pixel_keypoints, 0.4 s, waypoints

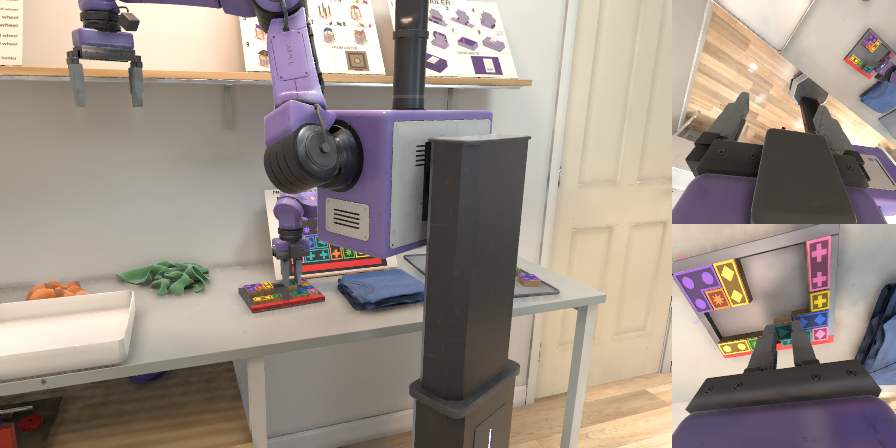R -125 158 1358, 0 97 24, 91 -9 40, 24. L -429 -235 919, 0 97 23, 72 -16 67, 94. Base. Camera 526, 0 -97 -23

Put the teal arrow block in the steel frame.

R455528503449591504461588501 L268214500 B500500500
